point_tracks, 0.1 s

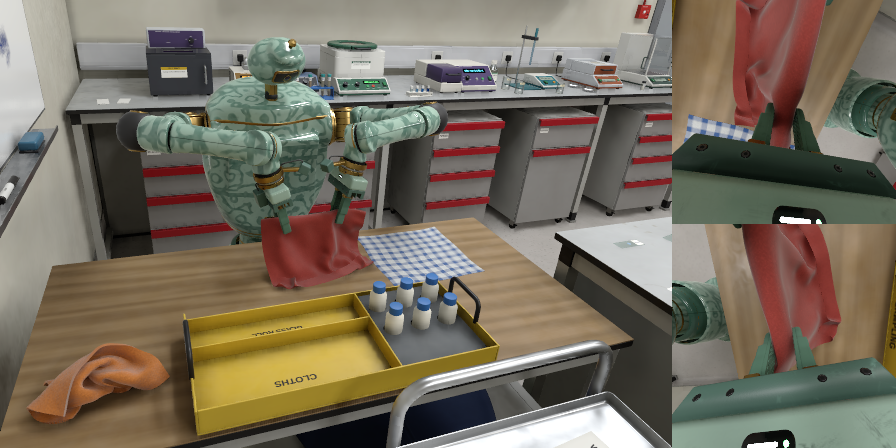R -128 4 1211, 19 82 54, 44 42 -79, 24. L 1 -20 1271, -29 90 33, -45 -43 78, 26. Base. Camera 1462, 5 -90 -44
0: (270.1, 181.9, 1.146)
1: (279.5, 220.7, 1.229)
2: (286.0, 228.4, 1.194)
10: (349.3, 171.4, 1.232)
11: (331.4, 211.5, 1.289)
12: (339.4, 218.9, 1.253)
base: (0.000, 0.000, 0.000)

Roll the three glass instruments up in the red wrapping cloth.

0: (268.1, 176.2, 1.134)
1: (278.3, 216.2, 1.214)
2: (283.8, 223.2, 1.181)
10: (349.2, 166.2, 1.216)
11: (331.4, 207.3, 1.271)
12: (338.4, 214.1, 1.238)
